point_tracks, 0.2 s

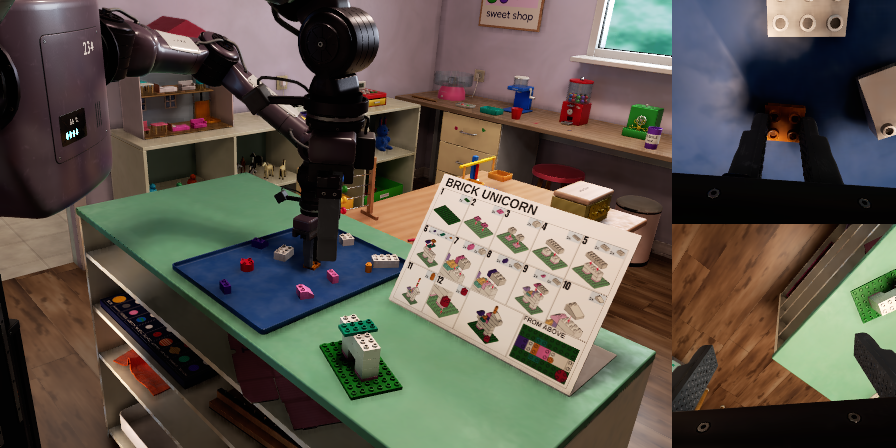R -7 5 684, -5 92 38, 4 -38 92, 110. L -57 84 1408, -5 92 38, 48 -31 82, 25. Base. Camera 644, 5 -92 -38
0: (333.8, 125.2, 0.638)
1: (325.7, 250.5, 0.624)
2: (331.4, 207.1, 0.744)
10: (312.9, 211.6, 1.363)
11: (315.8, 254.9, 1.427)
12: (306.2, 261.6, 1.390)
base: (0.000, 0.000, 0.000)

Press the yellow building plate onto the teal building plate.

0: (334.1, 125.3, 0.638)
1: (325.9, 250.7, 0.624)
2: (331.6, 207.1, 0.744)
10: (312.8, 211.6, 1.363)
11: (313.2, 256.7, 1.416)
12: (308.8, 259.7, 1.400)
